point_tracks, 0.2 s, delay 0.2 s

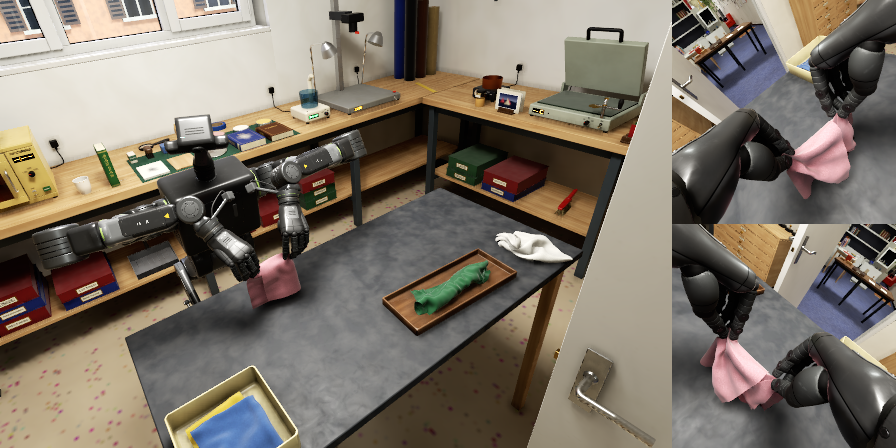R -227 125 1077, 24 74 62, 79 23 -57, 0, tips 19 40 124, 23 56 127, 4 52 125, -13 47 122, -27 49 110. L -139 84 1127, -9 90 43, -33 -43 84, 0, tips 12 -43 124, 21 -52 126, 2 -53 127, -12 -47 122, -28 -49 109. Base. Camera 823, -8 -84 -54
0: (232.9, 237.3, 1.002)
1: (248.3, 268.3, 1.082)
2: (253.3, 270.5, 1.071)
3: (0.019, 0.040, 0.124)
4: (0.023, 0.056, 0.127)
5: (0.004, 0.052, 0.125)
6: (-0.013, 0.047, 0.122)
7: (-0.027, 0.049, 0.110)
10: (287.2, 214.0, 1.076)
11: (284.9, 250.9, 1.135)
12: (286.5, 254.4, 1.119)
13: (0.012, -0.043, 0.124)
14: (0.021, -0.052, 0.126)
15: (0.002, -0.053, 0.127)
16: (-0.012, -0.047, 0.122)
17: (-0.028, -0.049, 0.109)
base: (0.000, 0.000, 0.000)

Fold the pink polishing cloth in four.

0: (237.8, 246.5, 1.003)
1: (251.7, 275.6, 1.088)
2: (256.8, 278.0, 1.077)
3: (0.020, 0.073, 0.107)
4: (0.019, 0.033, 0.117)
5: (0.005, 0.042, 0.120)
10: (291.8, 223.0, 1.077)
11: (288.1, 258.2, 1.141)
12: (289.8, 262.1, 1.125)
13: (0.016, -0.059, 0.118)
14: (0.020, -0.039, 0.121)
15: (0.004, -0.044, 0.123)
